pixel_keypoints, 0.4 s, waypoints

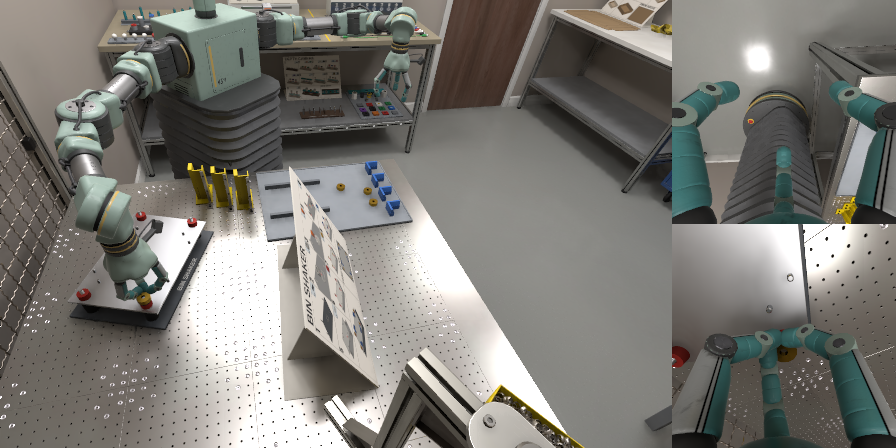R -406 145 798, -6 70 71, 68 54 -49, 6, tips 0 -10 143, 7 0 141, -10 -13 138. L 210 -490 1388, -5 72 69, 66 54 -52, 94, tips 0 55 146, 47 -27 147, -47 -27 147. Base. Camera 767, 6 -72 -69

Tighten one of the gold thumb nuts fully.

R288549490304599490312611488t500495500i503502500m496502500 L560254500565310502545296498i500500500m500500499 B500500500
